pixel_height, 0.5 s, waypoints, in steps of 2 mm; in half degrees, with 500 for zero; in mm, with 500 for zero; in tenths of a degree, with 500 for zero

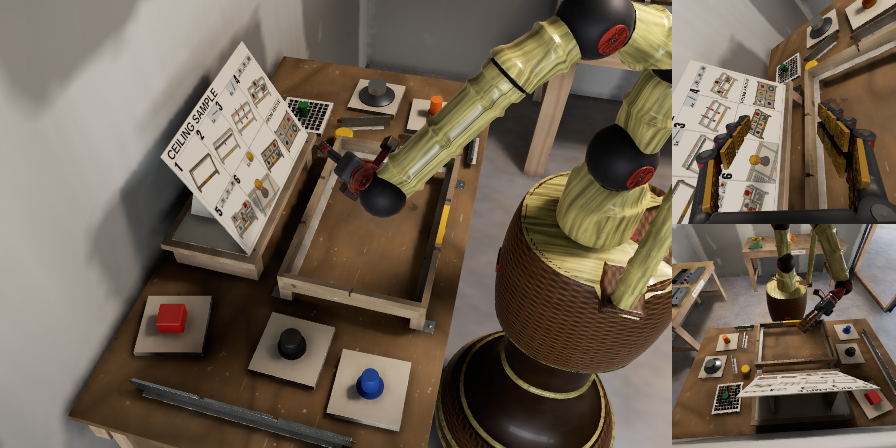R -9 890 968, -26 48 84, 76 63 -13, 86. Base. Camera 1978, -2 75 66, 100 2 0

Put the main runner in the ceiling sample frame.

R313221522449534534444 B500500500
